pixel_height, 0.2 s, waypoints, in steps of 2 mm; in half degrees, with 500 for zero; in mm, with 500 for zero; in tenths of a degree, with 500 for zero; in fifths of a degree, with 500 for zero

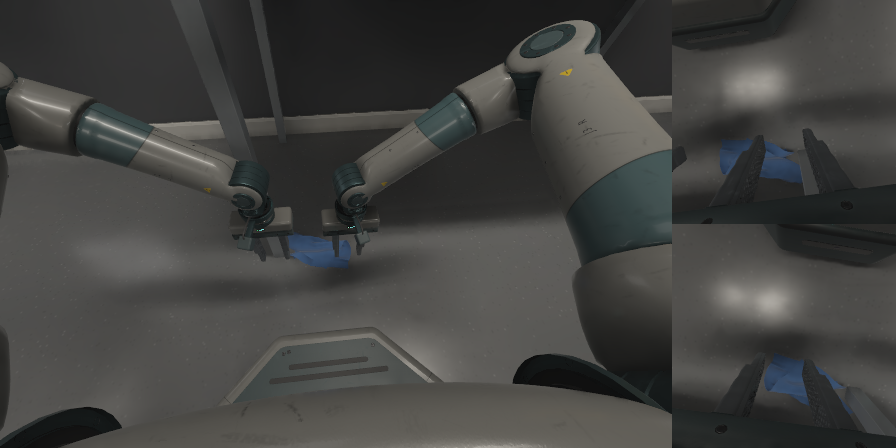R 33 633 358, 0 100 0, -100 0 -10, 50. L -159 602 329, 0 100 0, -100 0 -10, 51. Base. Head -6 54. Camera 886, 0 82 58, 100 0 0

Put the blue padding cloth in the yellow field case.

R347250124500501500500 L274254139 B500500500
